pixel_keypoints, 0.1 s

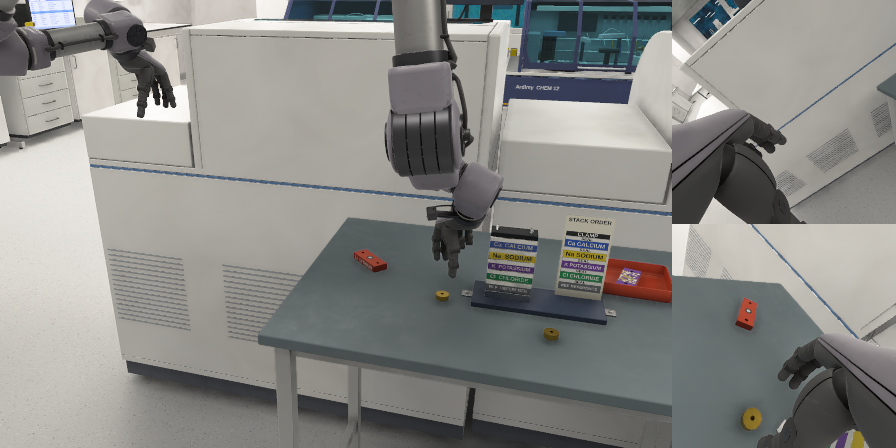R 226 79 1218, 1 93 38, -12 -38 92, 62, tips 15 9 125, 24 85 125, 5 86 126, -11 40 66, -27 38 59. L -409 -264 1348, 1 92 38, -27 37 -89, 96, tips 15 12 123, 26 -105 124, 5 -106 125, -16 -106 122, -40 -102 103. Base. Camera 628, -1 -92 -38

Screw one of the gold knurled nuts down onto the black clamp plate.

R609499513612594511599565514t500500500i500500500m500500500r500500500l500500500 L313243500306333500333318500 B500500500
